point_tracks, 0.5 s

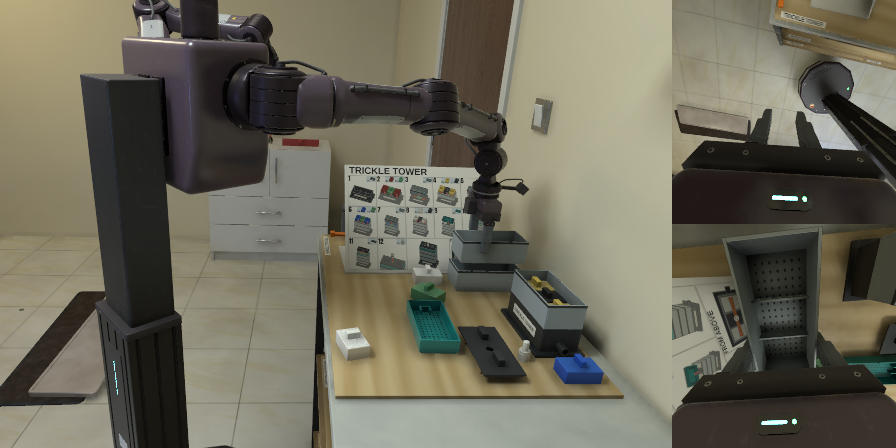R 361 45 1265, -5 94 34, 7 34 -94, 81. L -210 -254 1425, -4 94 34, 17 34 -92, 34. Base. Camera 584, 5 -94 -34
0: (484.3, 195.3, 1.224)
1: (470.9, 233.5, 1.312)
2: (484.3, 248.3, 1.218)
10: (261.4, 90.9, 1.385)
11: (261.9, 135.8, 1.400)
12: (261.3, 132.4, 1.450)
base: (0.000, 0.000, 0.000)

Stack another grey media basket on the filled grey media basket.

0: (498.4, 182.4, 1.151)
1: (477.9, 224.7, 1.230)
2: (503.9, 237.6, 1.154)
10: (261.3, 90.8, 1.384)
11: (261.8, 135.7, 1.399)
12: (261.2, 132.4, 1.449)
